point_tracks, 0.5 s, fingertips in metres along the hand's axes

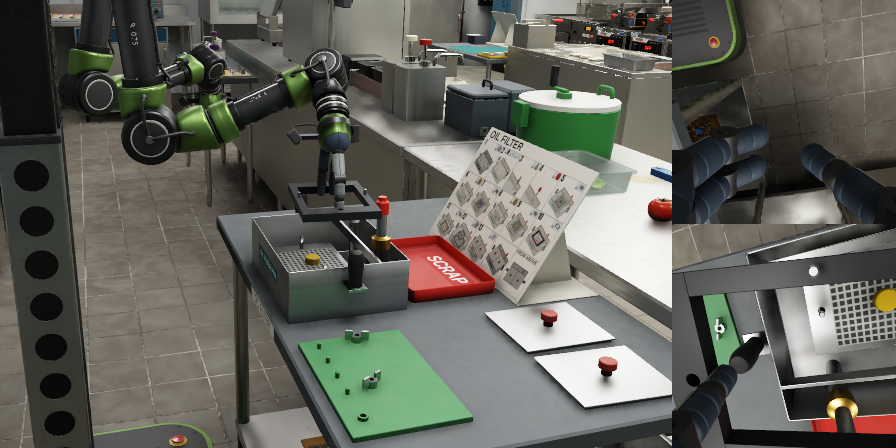R -2 -48 1411, 1 98 18, -18 -18 97, 112, tips 0 -42 153, 12 87 140, -12 87 140. L -341 -226 2104, -2 94 33, -5 -33 94, 22, tips 0 20 146, 12 -19 146, -12 -19 146. Base. Camera 650, 2 -94 -33
0: (333.2, 131.4, 1.389)
1: (340.8, 202.3, 1.347)
2: (327.6, 191.7, 1.475)
3 thumb: (0.000, -0.042, 0.153)
4 index: (0.012, 0.087, 0.140)
5 middle: (-0.012, 0.087, 0.140)
10: (209.6, 97.4, 2.064)
11: (211.7, 139.2, 2.124)
12: (210.2, 142.7, 2.085)
13 thumb: (0.000, 0.020, 0.146)
14 index: (0.012, -0.019, 0.146)
15 middle: (-0.012, -0.019, 0.146)
base: (0.000, 0.000, 0.000)

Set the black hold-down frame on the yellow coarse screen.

0: (313.4, 167.2, 1.501)
1: (325.8, 234.1, 1.455)
2: (305.5, 220.8, 1.592)
3 thumb: (0.000, -0.122, 0.102)
4 index: (0.012, 0.129, 0.089)
5 middle: (-0.012, 0.129, 0.089)
10: (209.7, 97.4, 2.064)
11: (211.9, 139.2, 2.124)
12: (210.4, 142.8, 2.084)
15 middle: (-0.012, -0.020, 0.146)
